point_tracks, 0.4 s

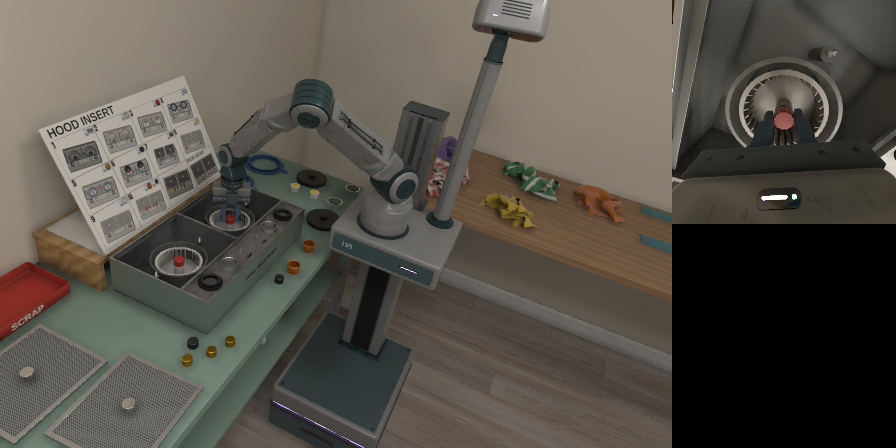R -333 -19 1593, -16 82 55, 97 3 24, 29. Base. Camera 1834, 16 -82 -56
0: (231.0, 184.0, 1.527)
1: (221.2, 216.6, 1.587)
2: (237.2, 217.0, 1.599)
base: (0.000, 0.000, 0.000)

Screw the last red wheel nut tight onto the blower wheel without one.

0: (230.8, 184.3, 1.527)
1: (227.1, 215.7, 1.598)
2: (231.1, 218.7, 1.588)
